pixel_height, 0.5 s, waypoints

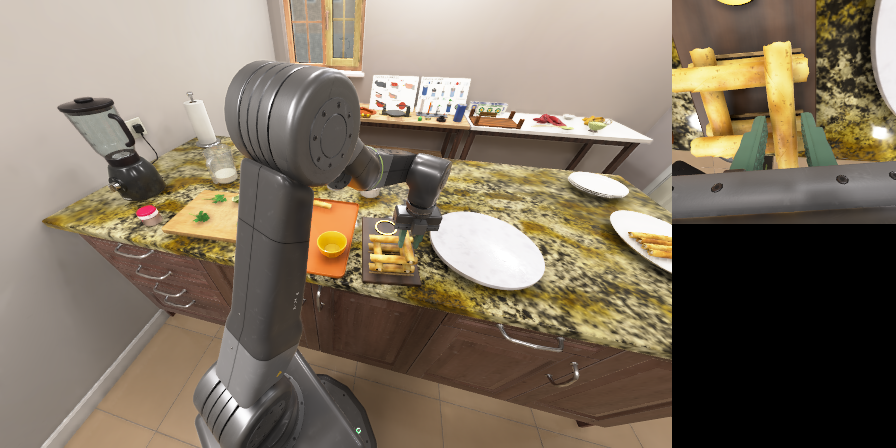R 208 475 443, 0 100 0, 100 0 -8, 32. Base. Head -42 42. Camera 643, 0 67 74, 100 0 0

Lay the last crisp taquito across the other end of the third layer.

R386224185500470500500 B500500500
